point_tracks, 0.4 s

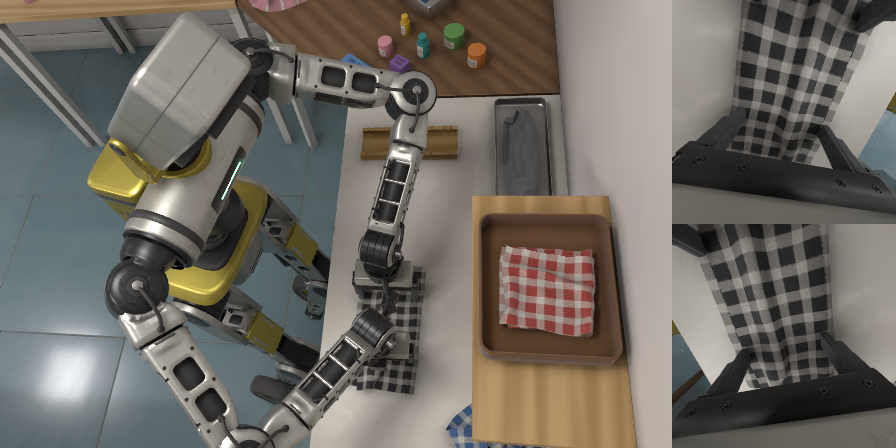R 98 266 1221, 17 40 90, 98 3 -19, 96. L 110 149 1276, 16 50 85, -98 -3 20, 102. Base. Camera 1222, -17 -45 -88
0: (377.0, 341.0, 1.113)
1: (354.8, 352.4, 1.232)
2: (412.0, 356.3, 1.209)
10: (381.9, 268.9, 1.174)
11: (358.7, 292.0, 1.288)
12: (415.9, 294.7, 1.264)
base: (0.000, 0.000, 0.000)

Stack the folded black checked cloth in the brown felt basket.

0: (372.5, 336.8, 1.099)
1: (352.3, 347.8, 1.219)
2: (407.2, 354.6, 1.195)
10: (383.5, 266.0, 1.158)
11: (360.7, 288.0, 1.273)
12: (417.0, 293.9, 1.247)
